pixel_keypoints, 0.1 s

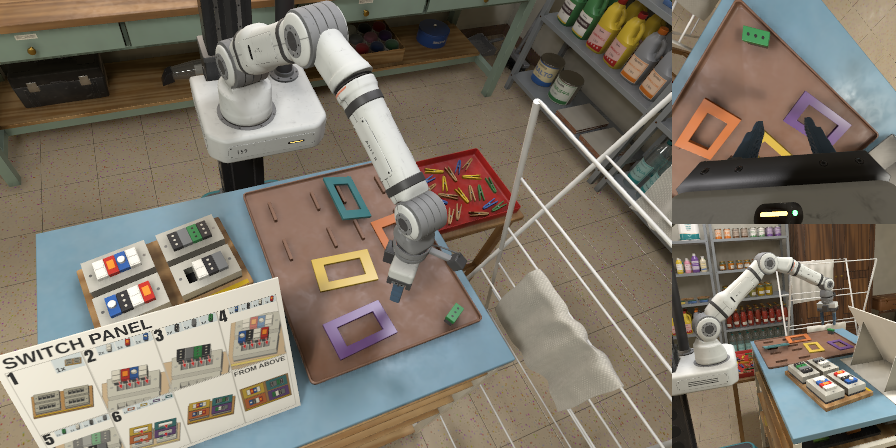R 134 124 927, -4 62 78, -38 72 -59, 58. Base. Camera 1779, 10 -58 -81

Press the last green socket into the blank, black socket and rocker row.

R601548506596576503582618506 B500500500
